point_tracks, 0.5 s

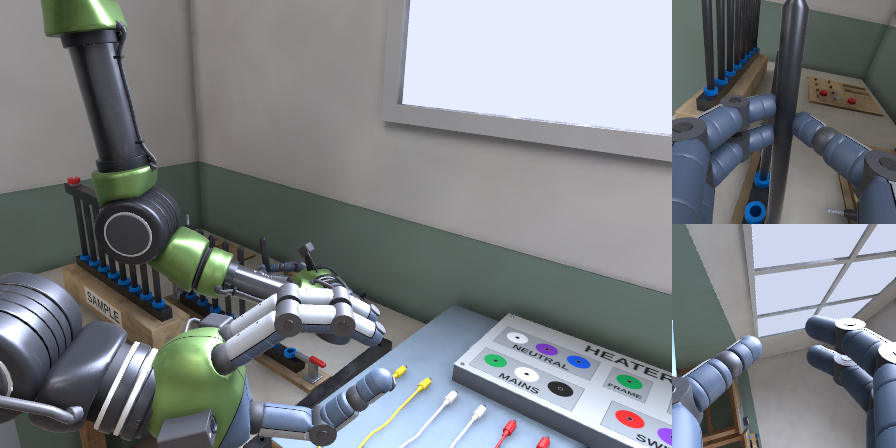R 19 90 335, 97 -23 -1, -22 -91 -35, 30, tips 0 -24 146, 12 23 147, -12 23 147. L -136 95 986, -81 -15 57, 59 -33 74, 8, tips 0 13 143, 12 -12 146, -12 -12 146. Base. Camera 619, 3 -94 -34
0: (193.9, 394.0, 0.336)
1: (370.2, 383.1, 0.344)
2: (355.7, 323.6, 0.326)
3: (0.000, -0.024, 0.146)
4: (0.012, 0.023, 0.147)
5: (-0.012, 0.023, 0.147)
10: (314.3, 282.9, 0.918)
11: (272.7, 267.4, 0.997)
12: (263.3, 272.8, 0.976)
13: (0.000, 0.013, 0.143)
14: (0.012, -0.012, 0.146)
15: (-0.012, -0.012, 0.146)
base: (0.000, 0.000, 0.000)

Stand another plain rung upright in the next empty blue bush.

0: (193.2, 394.0, 0.336)
1: (369.6, 383.1, 0.344)
2: (355.0, 323.5, 0.326)
10: (303.7, 293.9, 0.911)
11: (264.5, 272.4, 0.990)
12: (257.0, 275.5, 0.976)
13: (0.000, -0.007, 0.134)
14: (0.012, 0.007, 0.137)
15: (-0.012, 0.008, 0.137)
